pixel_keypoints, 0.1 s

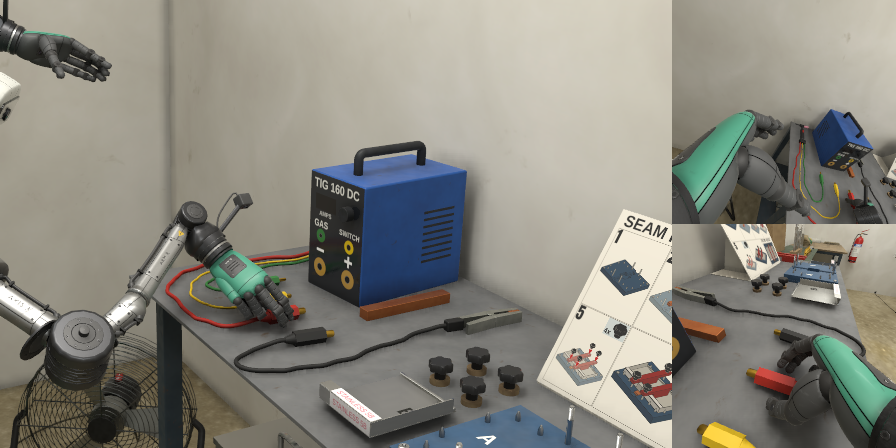R -104 156 1648, 46 76 46, 52 19 -84, 44, tips 16 17 124, 24 76 125, 6 76 125, -10 40 67, -21 39 60. L -500 -304 1850, 71 64 -30, -55 24 -80, 96, tips 15 12 123, 21 -106 124, 4 -106 125, -13 -107 122, -28 -104 102. Base. Camera 663, 4 -95 -30

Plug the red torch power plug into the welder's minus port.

R406557501435627495446637506t499512500i500488500m500488500r499500500l500500500 L211217500
